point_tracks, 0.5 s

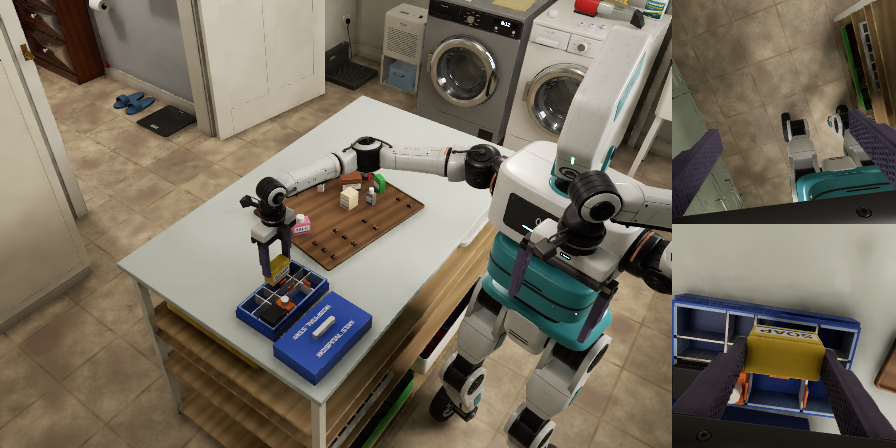R -167 114 1599, -2 75 66, 60 -52 61, 72. L 377 153 1008, -1 75 66, -67 -50 55, 128. Base. Camera 1259, 1 -75 -66
0: (273.2, 231.7, 1.520)
1: (264.6, 272.8, 1.571)
2: (286.2, 254.3, 1.627)
10: (566.7, 261.8, 0.928)
11: (512.2, 286.3, 1.048)
12: (585.8, 334.7, 0.967)
base: (0.000, 0.000, 0.000)

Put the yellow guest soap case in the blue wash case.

0: (273.4, 233.1, 1.524)
1: (265.9, 273.0, 1.578)
2: (285.3, 256.6, 1.628)
